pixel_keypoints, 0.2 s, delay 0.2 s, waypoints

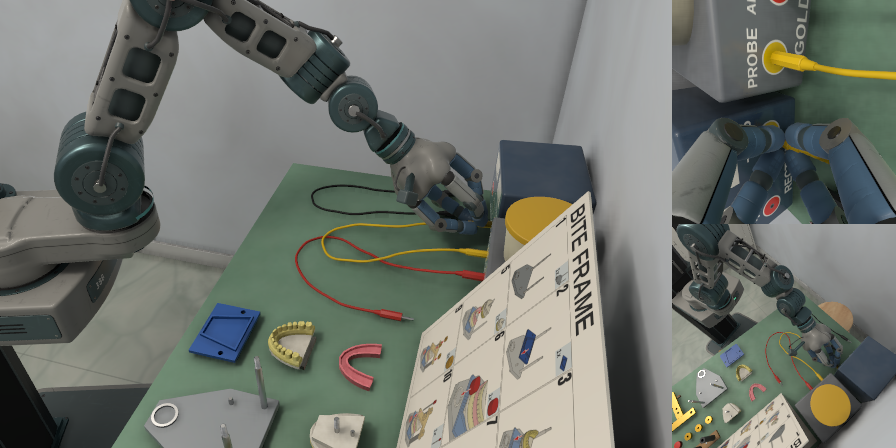R 213 -12 902, 73 61 30, -33 -7 94, 8, tips 0 -12 158, 15 0 160, 0 14 159, -12 0 158. Base. Camera 607, -2 -78 -62

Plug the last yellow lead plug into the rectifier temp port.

R590416497647489500640488493t500500500i487500494m500488495r500500500 B500500500
